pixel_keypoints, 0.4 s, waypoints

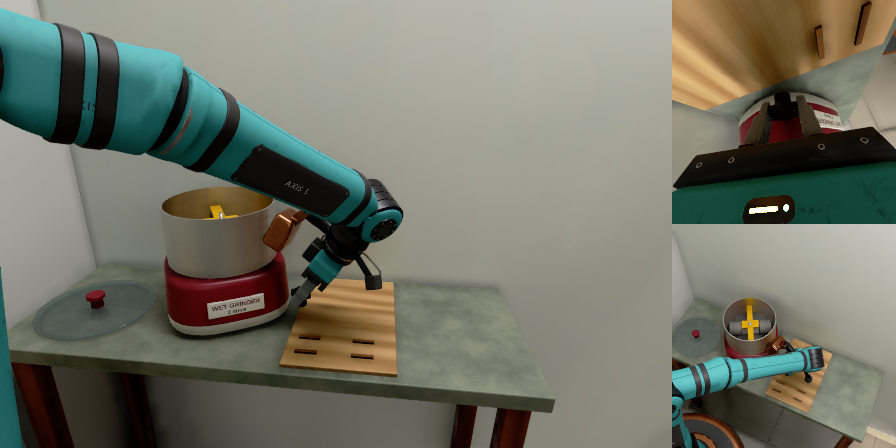R -66 135 767, -56 70 45, -30 33 -89, 35. Camera 460, 1 -93 -35

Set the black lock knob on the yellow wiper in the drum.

R499453450466520445458534452
